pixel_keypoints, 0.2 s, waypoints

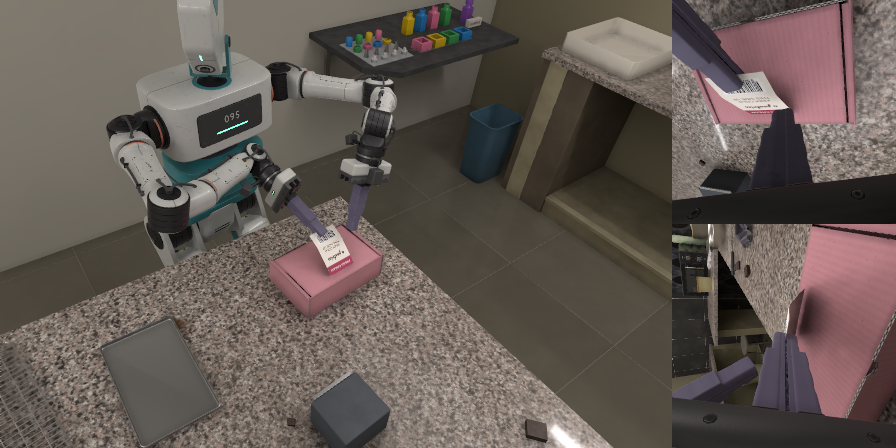R -39 19 1318, 68 73 -10, -35 43 83, 0. L 40 1 1310, -22 91 36, 74 -9 67, 0. Base. Camera 1044, 6 -74 -67

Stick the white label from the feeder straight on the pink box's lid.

R450462510482512513480515508 L523445494515512494509513494 B500500500
